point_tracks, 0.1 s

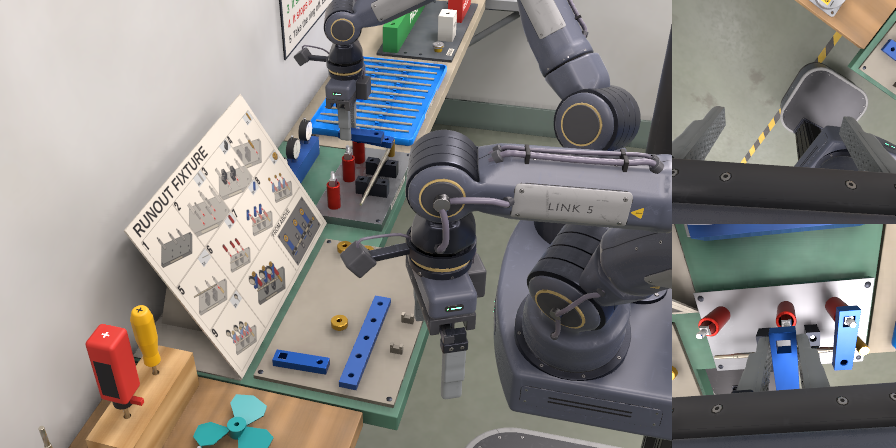R 24 -184 1659, 5 81 59, 30 -57 76, 23. L 110 134 929, 4 80 59, -15 -58 80, 110. Base. Camera 1775, -4 -80 -59
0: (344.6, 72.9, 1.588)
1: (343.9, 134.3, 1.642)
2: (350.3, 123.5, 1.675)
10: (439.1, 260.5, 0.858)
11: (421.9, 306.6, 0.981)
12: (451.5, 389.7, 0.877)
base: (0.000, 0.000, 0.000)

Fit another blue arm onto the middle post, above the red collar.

0: (345.1, 77.1, 1.597)
1: (346.2, 135.1, 1.660)
2: (349.1, 130.0, 1.676)
